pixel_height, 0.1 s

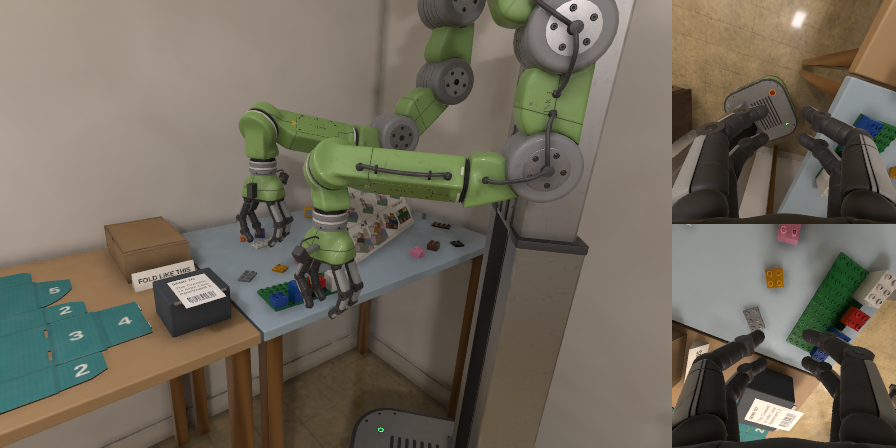R -153 341 857, 0 100 0, 91 0 -43, 41, tips 18 -29 147, 18 29 147, -18 29 147, -18 -29 147. L -3 380 637, 0 100 0, -81 0 59, 36, tips 19 26 147, 18 -26 146, -18 -26 146, -18 26 147. Base. Camera 467, 1 34 94, 100 -3 0

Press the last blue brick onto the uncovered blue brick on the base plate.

R264235125500500500501t500500500i500500500m500500500r500500500 L326301087500500500501t500500500i500500500m500500501r500500500 B500500500
